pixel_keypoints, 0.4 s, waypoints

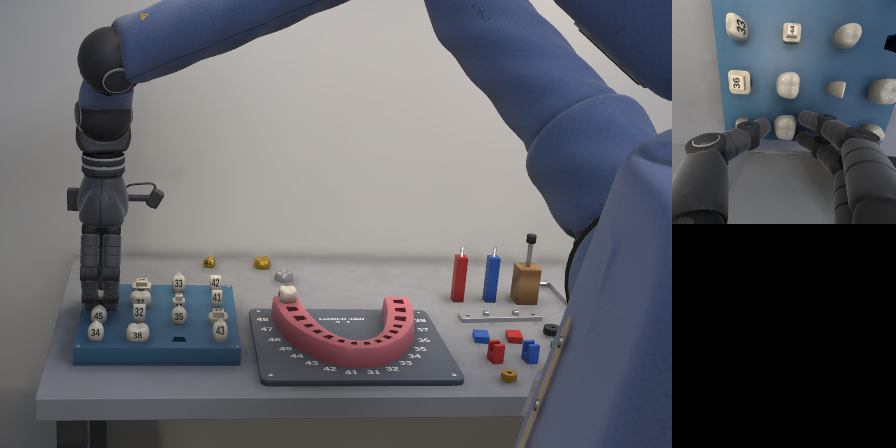R -342 96 1532, -7 95 30, 14 31 -94, 35, tips 0 -29 176, 15 28 178, -15 28 178. Base. Camera 1420, 7 -95 -30

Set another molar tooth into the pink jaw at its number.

R268480500269589496266603504t500507500i500493500m500491500 B500500500
